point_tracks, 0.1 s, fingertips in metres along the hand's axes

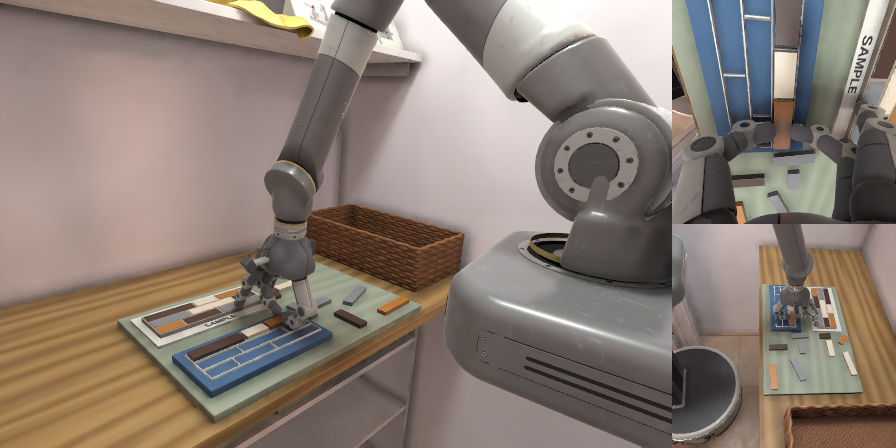R -107 182 818, -12 94 32, -71 -31 63, 15, tips 0 -22 158, 30 99 175, 0 17 161, -30 94 177. Base. Camera 441, 6 -96 -27
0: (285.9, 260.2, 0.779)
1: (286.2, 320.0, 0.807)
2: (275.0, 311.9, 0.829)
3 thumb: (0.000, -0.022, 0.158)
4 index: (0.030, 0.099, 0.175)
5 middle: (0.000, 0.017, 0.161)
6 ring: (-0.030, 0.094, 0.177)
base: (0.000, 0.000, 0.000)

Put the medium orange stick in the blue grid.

0: (285.7, 260.4, 0.779)
1: (287.0, 320.7, 0.805)
2: (274.0, 311.4, 0.831)
3 thumb: (0.000, -0.025, 0.158)
5 middle: (0.000, 0.020, 0.161)
